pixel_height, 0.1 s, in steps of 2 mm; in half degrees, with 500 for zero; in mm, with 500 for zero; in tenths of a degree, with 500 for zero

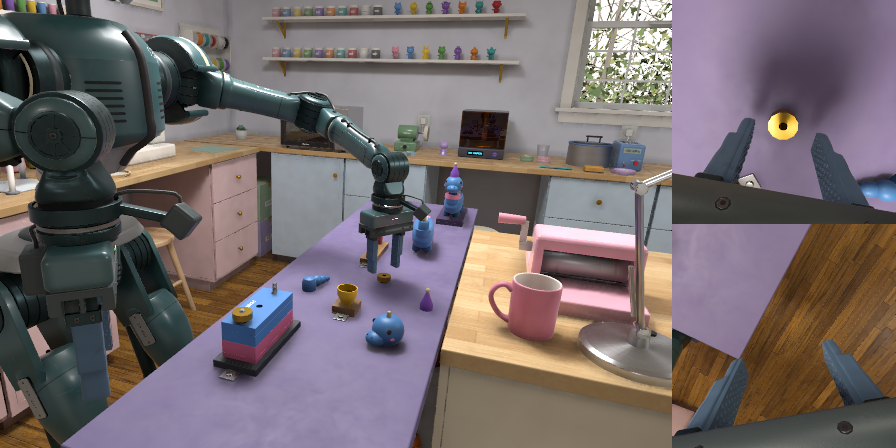R -212 252 382, 1 100 -1, 39 -1 -92, 70. L 113 371 946, 0 100 0, -82 0 -57, 54. Base. Camera 1212, 1 29 96, 100 -3 0

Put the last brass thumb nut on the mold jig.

R097359480 L383266417500500500491 B500500500
